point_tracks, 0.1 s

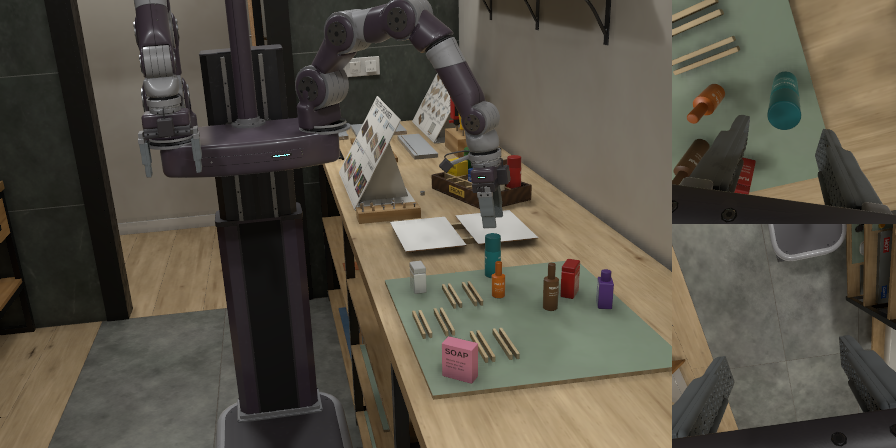R -347 -119 1532, 7 94 34, 99 -11 10, 94. L 349 -15 1595, 18 94 29, 40 -34 85, 60. Base. Camera 705, -7 -94 -34
0: (164.6, 111.7, 1.491)
1: (145.8, 169.9, 1.526)
2: (199.7, 164.6, 1.538)
10: (485.2, 164.4, 1.559)
11: (495.6, 210.4, 1.628)
12: (487.8, 222.4, 1.561)
base: (0.000, 0.000, 0.000)

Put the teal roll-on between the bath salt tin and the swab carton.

0: (164.7, 111.7, 1.491)
1: (145.9, 169.9, 1.526)
2: (199.8, 164.6, 1.538)
10: (485.5, 170.6, 1.565)
11: (495.5, 216.2, 1.634)
12: (487.7, 228.4, 1.566)
